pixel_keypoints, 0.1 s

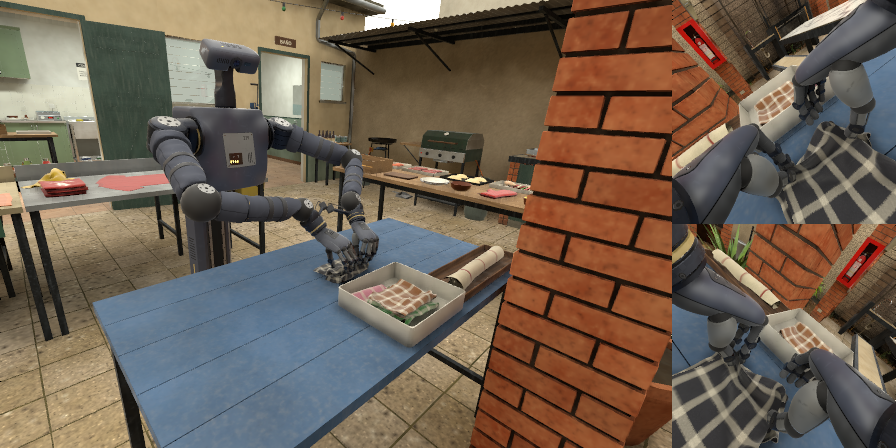R 20 133 1087, 13 91 39, 90 6 -43, 48, tips 15 15 124, 21 78 125, 4 78 125, -12 79 122, -27 81 109. L 84 127 1160, -8 99 13, -57 -16 81, 0, tips 16 -36 125, 21 -50 126, 9 -51 127, -13 -47 121, -27 -49 109. Base. Camera 529, 4 -95 -32

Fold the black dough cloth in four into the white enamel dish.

R501503494497552493513555497t500500500i500501500m500501500r500501500l500500500 L527502500t504458476i497523488m496514492r500499500l500500500 B500500500
